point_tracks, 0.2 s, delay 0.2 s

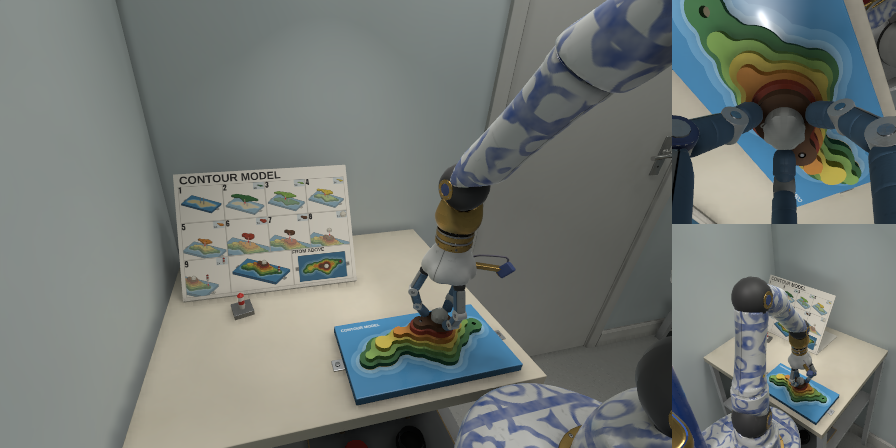R 195 166 630, 0 89 46, -73 31 -61, 37, tips 0 -26 147, 23 13 147, -23 14 147. Base. Camera 529, 1 -89 -46
0: (449.2, 257.6, 0.575)
1: (447.0, 304.5, 0.647)
2: (430.8, 318.8, 0.613)
3: (0.000, -0.026, 0.147)
4: (0.023, 0.013, 0.147)
5: (-0.023, 0.014, 0.147)
base: (0.000, 0.000, 0.000)

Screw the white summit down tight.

0: (449.4, 257.6, 0.574)
1: (436.3, 303.1, 0.650)
2: (442.7, 320.1, 0.609)
3: (0.000, -0.021, 0.147)
4: (0.018, 0.010, 0.147)
5: (-0.018, 0.011, 0.147)
